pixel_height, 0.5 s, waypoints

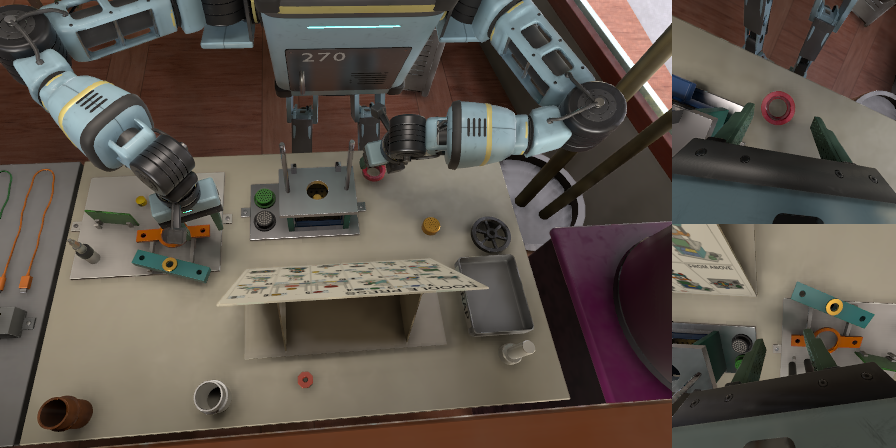R -236 740 348, 4 100 -4, -94 3 -34, 54. L 138 801 564, -9 92 39, 96 -1 26, 79. Base. Camera 866, 3 90 44, 100 -4 0

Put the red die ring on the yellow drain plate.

R185233144504511504500 L376159054503502502500 B500500500
